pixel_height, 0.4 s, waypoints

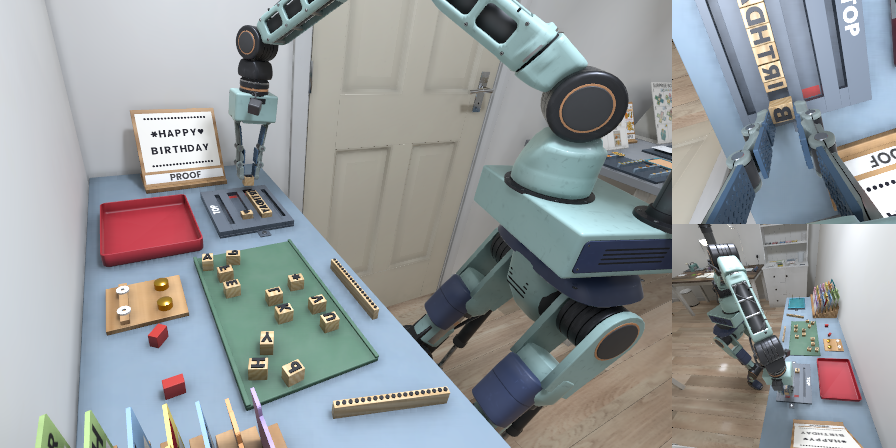R -181 355 875, -8 100 -5, -88 -9 -46, 23. Base. Camera 427, 4 48 87, 100 -9 0

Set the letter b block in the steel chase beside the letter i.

R248173062500500500490 B500500500
